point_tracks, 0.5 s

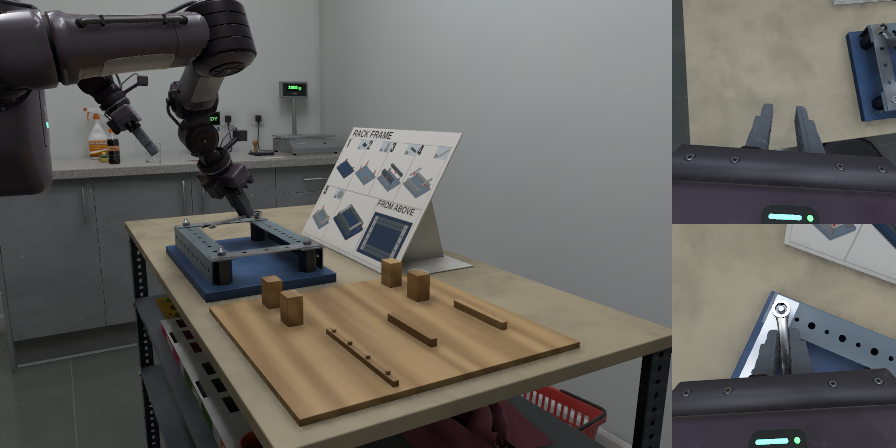R -202 -29 1215, 34 70 63, 82 11 -57, 12. L -455 -184 1361, 56 77 31, 27 19 -94, 24. Base. Camera 309, -1 -98 -20
0: (218.5, 168.5, 1.140)
1: (238.9, 209.2, 1.224)
2: (249.2, 210.6, 1.206)
10: (118.9, 108.4, 1.323)
11: (151.3, 149.4, 1.340)
12: (152.2, 148.2, 1.382)
base: (0.000, 0.000, 0.000)

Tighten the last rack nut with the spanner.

0: (218.3, 162.4, 1.137)
1: (240.6, 203.9, 1.218)
2: (247.2, 204.7, 1.207)
10: (118.9, 108.4, 1.324)
11: (151.3, 149.4, 1.340)
12: (152.2, 148.2, 1.382)
